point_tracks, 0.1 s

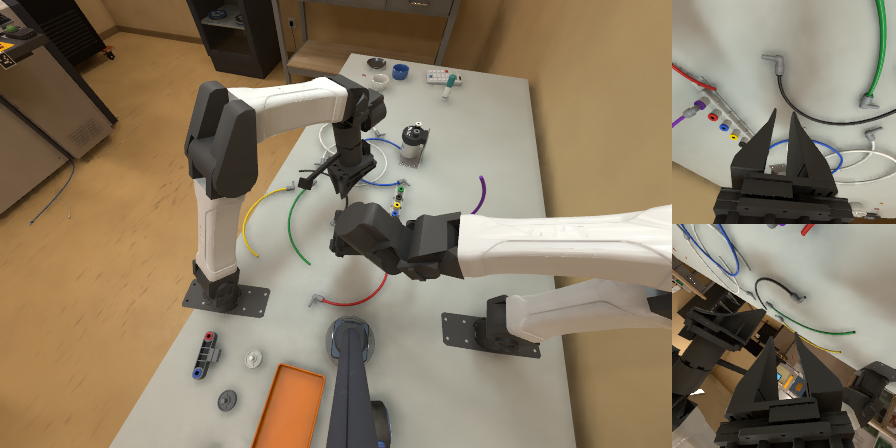R 55 3 561, -39 -26 88, -17 96 20, 28. L 11 -81 658, 14 54 83, -55 -65 52, 20. Camera 599, -1 -53 -85
0: (391.6, 241.7, 0.455)
1: (362.0, 213.9, 0.556)
2: (357.9, 234.6, 0.566)
10: (332.2, 157.1, 0.558)
11: (335.0, 187.5, 0.668)
12: (343.6, 196.5, 0.647)

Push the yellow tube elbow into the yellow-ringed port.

0: (385.9, 235.1, 0.462)
1: (355.0, 208.8, 0.561)
2: (354.2, 229.3, 0.574)
10: (318.7, 149.7, 0.576)
11: (320.3, 180.9, 0.686)
12: (331.4, 187.4, 0.670)
